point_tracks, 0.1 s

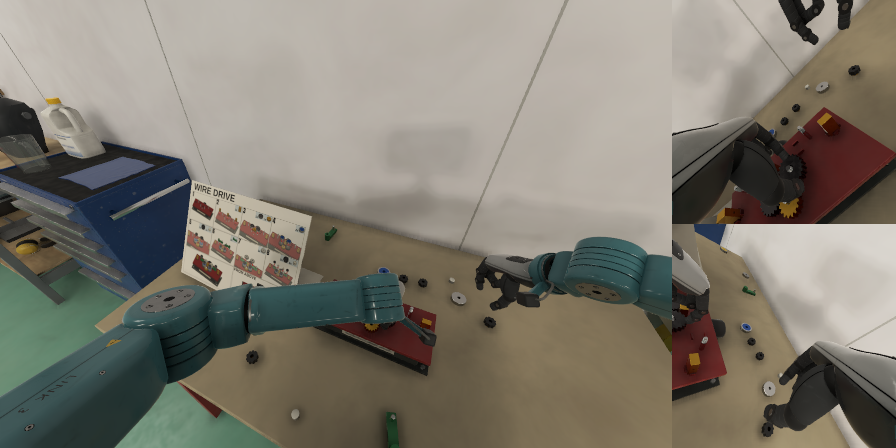R 328 153 517, 0 79 61, -12 -61 79, 21, tips 15 22 124, 15 72 125, 7 44 74. L 119 212 554, -1 79 61, -40 56 -73, 19, tips 16 -23 124, 16 -70 125, 6 -45 63. Base. Camera 600, 0 -79 -61
0: (511.8, 254.0, 0.444)
1: (492.7, 301.6, 0.501)
2: (481.1, 285.9, 0.533)
3: (0.015, 0.022, 0.124)
4: (0.015, 0.072, 0.125)
5: (0.007, 0.044, 0.074)
10: (395.0, 281.2, 0.480)
11: (384.2, 321.6, 0.539)
12: (388.4, 307.4, 0.568)
13: (0.016, -0.023, 0.124)
14: (0.016, -0.070, 0.125)
15: (0.006, -0.045, 0.063)
base: (0.000, 0.000, 0.000)

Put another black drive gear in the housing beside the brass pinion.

0: (511.8, 254.1, 0.444)
1: (492.7, 301.7, 0.501)
2: (481.1, 285.9, 0.533)
4: (0.015, 0.071, 0.125)
10: (394.4, 283.6, 0.485)
11: (384.6, 320.6, 0.550)
12: (387.2, 312.0, 0.567)
13: (0.018, -0.042, 0.119)
14: (0.018, -0.052, 0.120)
